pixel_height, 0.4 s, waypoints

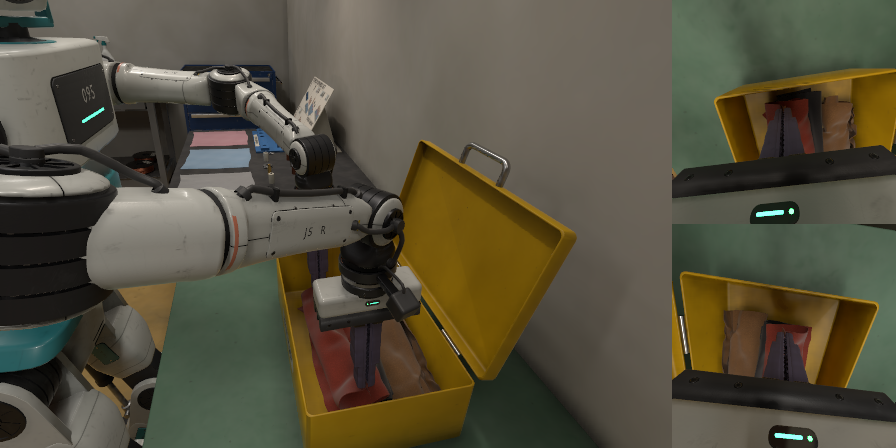R 53 449 393, 4 100 1, -97 4 -23, 3. L -21 452 616, 4 100 1, 97 -5 23, 3. Base. Camera 511, 1 46 89, 100 -3 0

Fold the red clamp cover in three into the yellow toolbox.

R368376058500500499501 L320283055500500499497 B500500500
